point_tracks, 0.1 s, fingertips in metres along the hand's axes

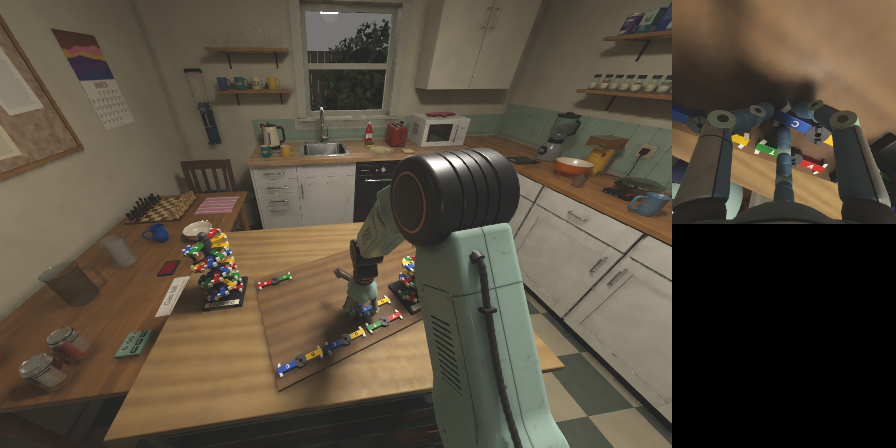R 78 278 728, 0 82 57, 90 -24 35, 29, tips 0 -22 147, 20 11 147, -20 11 146. Base. Head -25 35. Camera 1573, 0 -82 -57
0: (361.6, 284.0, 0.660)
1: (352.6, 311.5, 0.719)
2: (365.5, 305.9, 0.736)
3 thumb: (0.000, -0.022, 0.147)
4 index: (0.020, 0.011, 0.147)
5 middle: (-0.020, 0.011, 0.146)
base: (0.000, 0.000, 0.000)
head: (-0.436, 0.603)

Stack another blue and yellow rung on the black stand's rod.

0: (361.5, 285.1, 0.662)
1: (355.1, 311.3, 0.725)
2: (362.9, 307.9, 0.736)
3 thumb: (0.000, -0.015, 0.144)
4 index: (0.010, 0.007, 0.144)
5 middle: (-0.011, 0.007, 0.143)
head: (-0.433, 0.603)
